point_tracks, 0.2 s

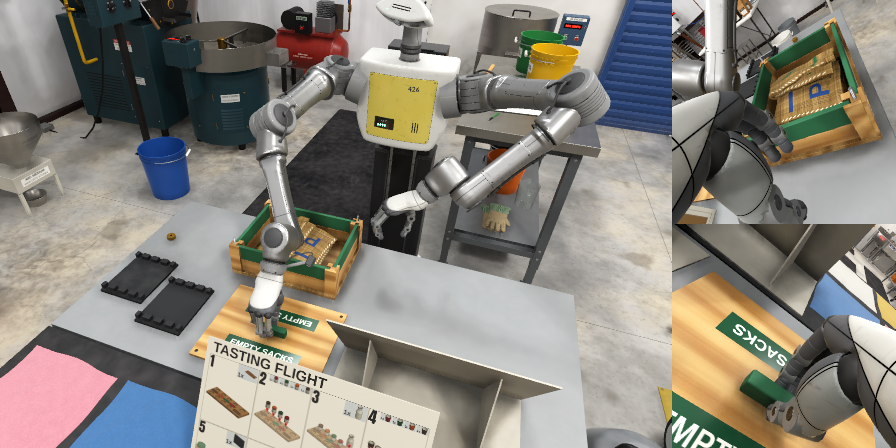R -164 264 1128, -3 81 58, -32 55 -77, 11, tips 16 37 134, 21 64 135, 8 64 135, -11 44 64. L 157 20 1248, -11 80 60, 99 7 9, 50, tips 13 -18 134, 25 -84 135, 7 -83 135, -11 -84 131. Base. Camera 918, 2 -80 -60
0: (267.5, 292.9, 1.058)
1: (272.9, 322.4, 1.140)
2: (267.6, 331.4, 1.116)
3: (0.016, 0.037, 0.134)
4: (0.021, 0.064, 0.135)
5: (0.008, 0.064, 0.135)
6: (-0.011, 0.044, 0.064)
10: (399.0, 194.5, 1.177)
11: (402.9, 231.0, 1.251)
12: (378.5, 229.3, 1.245)
13: (0.013, -0.018, 0.134)
14: (0.025, -0.084, 0.135)
15: (0.007, -0.083, 0.135)
16: (-0.011, -0.084, 0.131)
base: (0.000, 0.000, 0.000)

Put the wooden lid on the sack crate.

0: (267.4, 292.8, 1.058)
1: (271.9, 324.0, 1.135)
2: (268.5, 329.7, 1.120)
3: (0.021, 0.080, 0.110)
4: (0.021, 0.041, 0.125)
5: (0.005, 0.043, 0.124)
6: (-0.011, 0.045, 0.061)
13: (0.013, -0.017, 0.134)
